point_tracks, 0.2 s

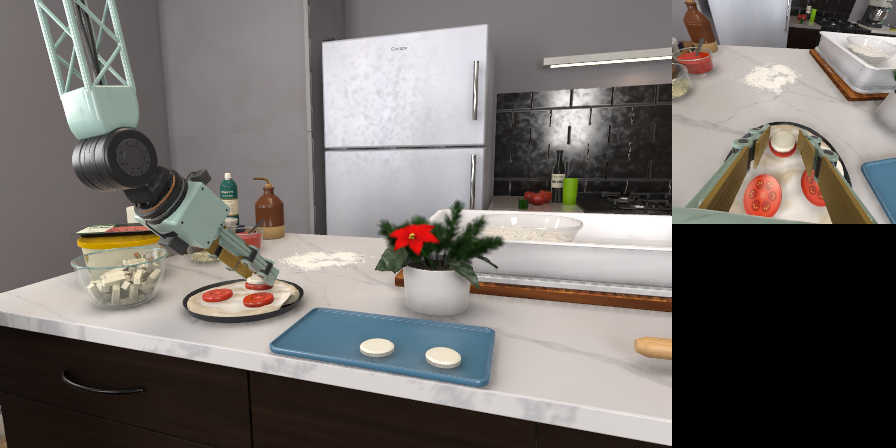R -158 90 887, 46 53 71, 80 9 -59, 55. Base. Camera 286, -2 -99 -17
0: (214.2, 237.8, 0.802)
1: (241.2, 266.5, 0.909)
2: (268.0, 272.0, 0.865)
base: (0.000, 0.000, 0.000)

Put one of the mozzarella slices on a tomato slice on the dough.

0: (214.3, 237.8, 0.802)
1: (240.4, 266.3, 0.911)
2: (268.9, 272.2, 0.863)
